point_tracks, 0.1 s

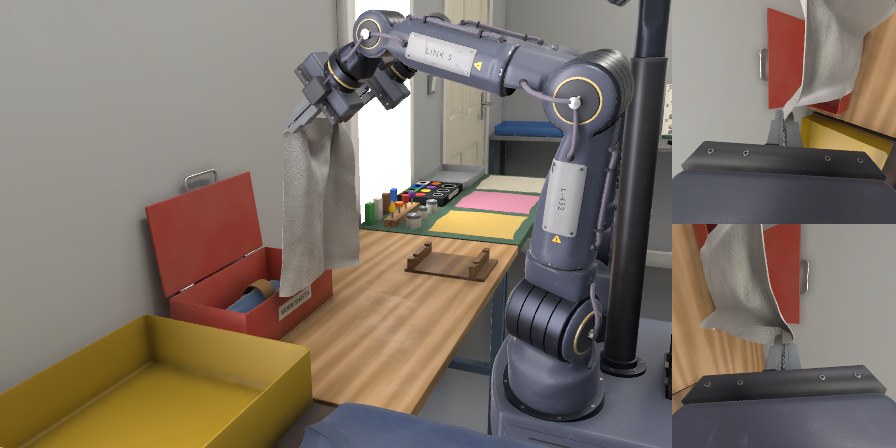R 18 -222 1231, -71 55 44, -61 -79 1, 2. L -71 -171 1067, -62 51 60, 57 82 -10, 2. Camera 560, -4 -96 -28
0: (389.8, 70.1, 1.179)
1: (347.8, 114.6, 1.231)
2: (341.0, 105.8, 1.232)
10: (337.6, 77.4, 0.996)
11: (297.4, 128.0, 1.066)
12: (290.1, 117.7, 1.068)

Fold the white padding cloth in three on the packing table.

0: (401.9, 74.8, 1.196)
1: (358.0, 118.3, 1.240)
2: (351.2, 109.4, 1.240)
10: (348.5, 83.9, 0.999)
11: (309.0, 131.9, 1.075)
12: (302.7, 122.4, 1.077)
